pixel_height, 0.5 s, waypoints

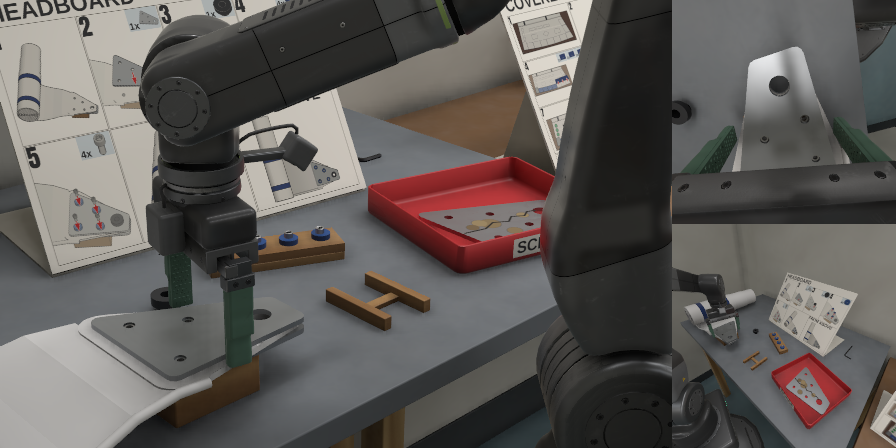R -108 467 855, 0 100 0, 51 0 -86, 110. Base. Camera 530, 0 40 92, 100 -1 0

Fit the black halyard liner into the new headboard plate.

R192267093500500500500 B500499500
